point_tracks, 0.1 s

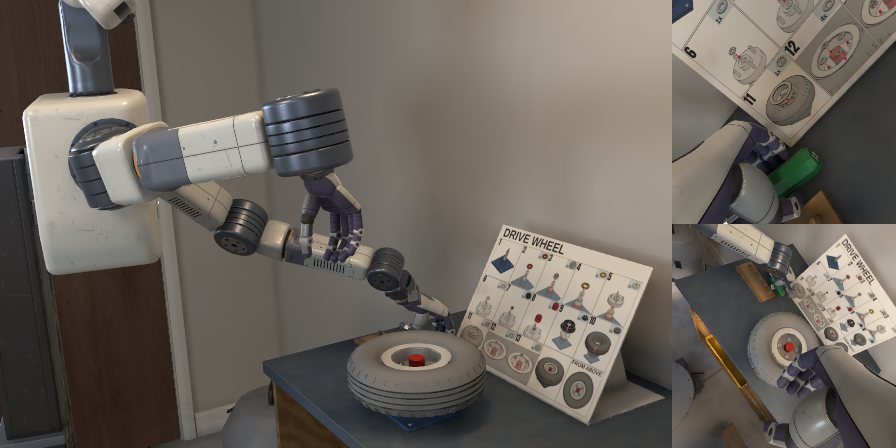R -27 47 1387, -18 98 -1, 67 13 73, 39, tips 15 19 124, 21 73 125, 4 74 125, -13 74 122, -28 76 109. L 211 269 1837, 1 94 35, -94 13 -33, 40, tips 15 -23 124, 21 -79 126, 4 -76 125, -13 -77 122, -28 -78 109. Base. Camera 1562, -6 -97 -24
0: (331.5, 180.4, 1.389)
1: (306.4, 249.1, 1.365)
2: (330.6, 252.9, 1.409)
3: (0.015, 0.019, 0.124)
4: (0.021, 0.073, 0.125)
5: (0.004, 0.074, 0.125)
6: (-0.013, 0.074, 0.122)
7: (-0.028, 0.076, 0.109)
10: (431.8, 295.4, 1.795)
11: (418.1, 347.1, 1.827)
12: (442.4, 342.2, 1.847)
13: (0.015, -0.023, 0.124)
14: (0.021, -0.079, 0.126)
15: (0.004, -0.076, 0.125)
16: (-0.013, -0.077, 0.122)
17: (-0.028, -0.078, 0.109)
base: (0.000, 0.000, 0.000)

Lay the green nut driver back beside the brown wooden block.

0: (330.6, 180.2, 1.388)
1: (305.6, 249.0, 1.365)
2: (329.8, 252.7, 1.408)
3: (0.016, 0.019, 0.124)
10: (429.8, 294.5, 1.793)
11: (409.7, 347.3, 1.819)
12: (445.1, 340.7, 1.848)
13: (0.015, 0.004, 0.124)
14: (0.021, -0.082, 0.126)
16: (-0.013, -0.076, 0.122)
